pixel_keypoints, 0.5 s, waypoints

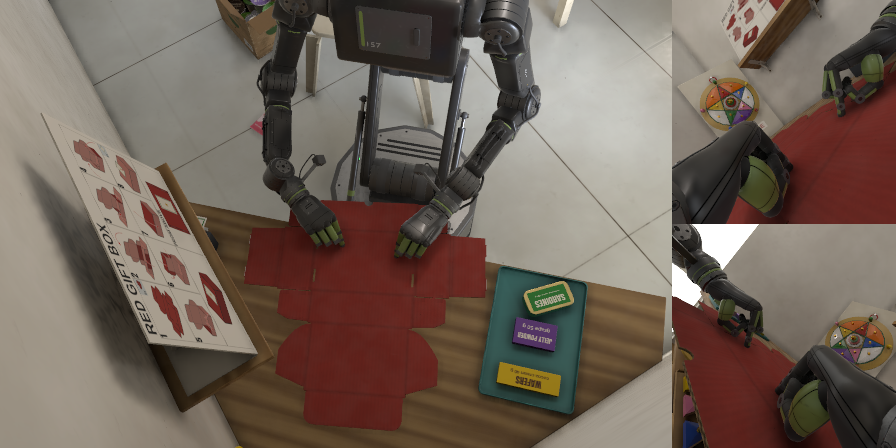R 9 45 1588, 48 76 44, 42 24 -88, 0, tips 21 44 80, 17 49 125, 6 43 74, -10 40 66, -22 39 60. L 150 71 1561, -37 75 54, 59 -26 77, 0, tips 21 -44 80, 17 -48 125, 6 -44 75, -10 -40 66, -22 -39 60. Base. Camera 2315, -9 -40 -91

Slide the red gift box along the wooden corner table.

R486445514507499514511503515i502488495m500500500r500500500l500499500 L587474507568529508563533508t501499501i501507498m500500500r500500500l500500500 B500500500
